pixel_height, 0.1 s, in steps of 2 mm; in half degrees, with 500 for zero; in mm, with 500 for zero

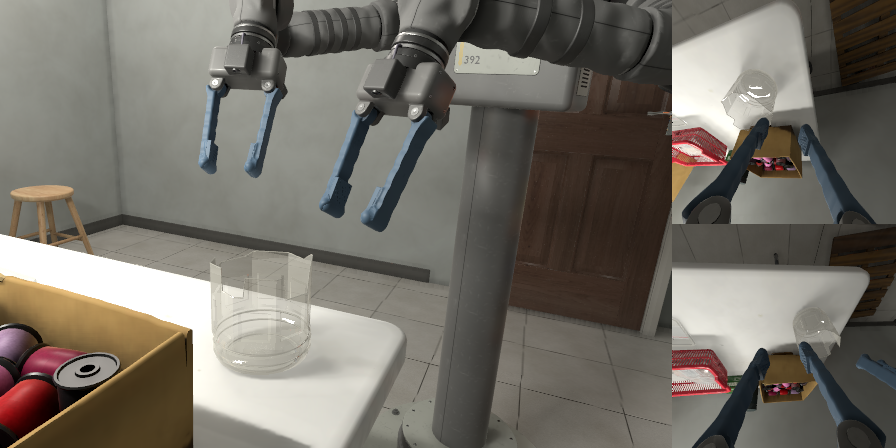R -137 103 642, -9 88 -46, 98 0 -19, 48. L 26 121 494, -35 88 -32, 68 0 -74, 48. Camera 1052, 1 27 96, 100 -5 0

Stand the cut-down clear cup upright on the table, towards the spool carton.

R230162474 L357207465501500499500
